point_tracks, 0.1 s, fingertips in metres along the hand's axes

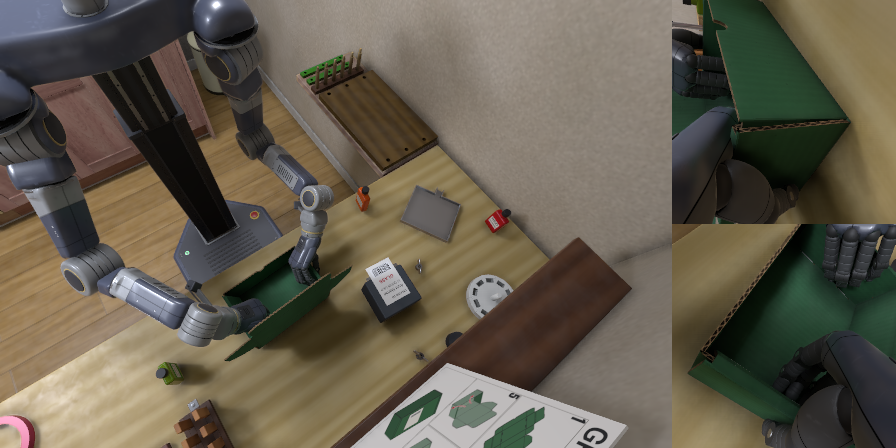R -234 261 881, -21 58 79, 76 -41 50, 25, tips 15 27 124, 21 66 125, 4 67 124, -13 65 122, -28 67 110. L -65 149 954, 38 75 55, 76 -59 28, 5, tips 12 -38 123, 21 -58 125, 4 -59 125, -12 -59 121, -29 -57 110. Base. Camera 953, 7 -42 -90
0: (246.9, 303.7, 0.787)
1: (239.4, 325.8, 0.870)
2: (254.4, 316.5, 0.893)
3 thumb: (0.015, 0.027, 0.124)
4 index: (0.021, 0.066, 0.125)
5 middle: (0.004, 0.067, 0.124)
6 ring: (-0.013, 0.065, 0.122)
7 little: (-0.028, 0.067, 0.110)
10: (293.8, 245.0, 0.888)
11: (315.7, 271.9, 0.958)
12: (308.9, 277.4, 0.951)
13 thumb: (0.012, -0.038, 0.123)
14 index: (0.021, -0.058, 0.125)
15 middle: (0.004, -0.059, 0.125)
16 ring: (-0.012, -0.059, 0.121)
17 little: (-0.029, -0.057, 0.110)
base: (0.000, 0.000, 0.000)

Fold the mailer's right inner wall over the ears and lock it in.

0: (246.4, 304.5, 0.785)
1: (243.1, 323.9, 0.875)
2: (249.9, 319.7, 0.885)
3 thumb: (0.020, 0.069, 0.104)
4 index: (0.020, 0.042, 0.117)
5 middle: (0.004, 0.057, 0.121)
6 ring: (-0.012, 0.058, 0.120)
7 little: (-0.028, 0.064, 0.110)
10: (294.1, 245.9, 0.894)
11: (314.9, 273.1, 0.963)
12: (309.6, 277.4, 0.957)
13 thumb: (0.016, -0.050, 0.119)
14 index: (0.021, -0.053, 0.123)
15 middle: (0.003, -0.056, 0.124)
16 ring: (-0.012, -0.058, 0.121)
17 little: (-0.028, -0.056, 0.109)
